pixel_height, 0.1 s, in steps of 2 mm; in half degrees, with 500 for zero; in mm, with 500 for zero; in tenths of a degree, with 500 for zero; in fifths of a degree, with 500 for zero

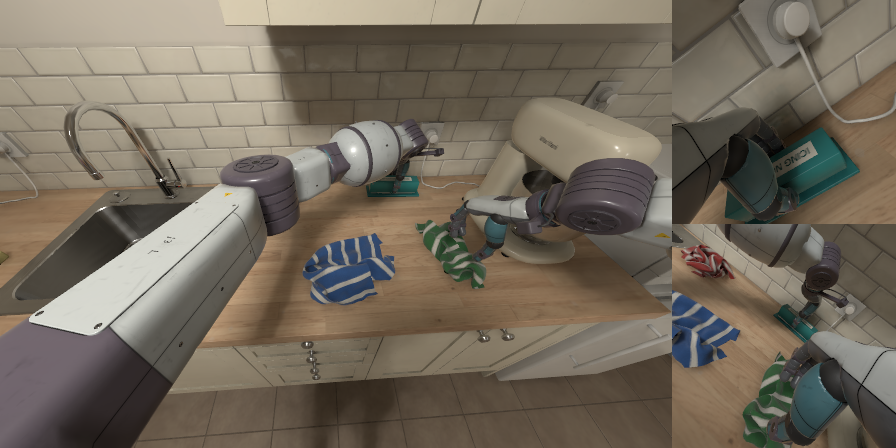R 323 419 357, -1 100 0, -26 0 97, 57, tips 21 19 154, 30 97 154, 6 96 154. L 223 497 724, 0 100 0, 1 0 -100, 42, tips 21 -26 153, 30 -88 155, 7 -89 155. Base. Head -5 45. Camera 1449, 0 71 71, 100 0 0

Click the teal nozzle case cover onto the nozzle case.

R467241515t500500500m500500500 L393183472500500500485t504460487i499527492m500515495 B500500500
